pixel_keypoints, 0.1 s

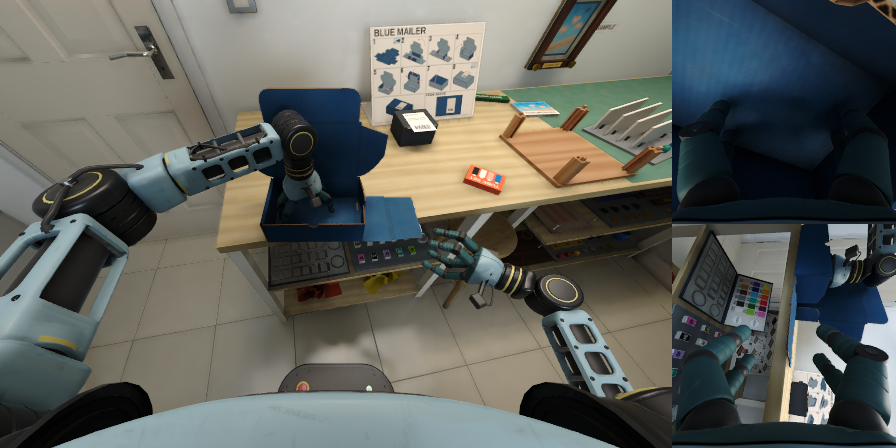R 231 60 530, -82 -35 46, -14 -66 -74, 67, tips 19 -42 131, 19 42 131, -19 42 131, -19 -42 131. L -77 -31 588, 0 60 80, -89 36 -27, 112, tips 18 64 131, 19 -64 131, -19 -64 131, -19 64 131. Base. Head 0 53. Camera 1264, 0 -60 -80

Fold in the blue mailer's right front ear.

R640586594587563581594535578t500500500i500500500m500499500r500500500 L465432514449495513490473509t501497501i500504501m500503501r500496501
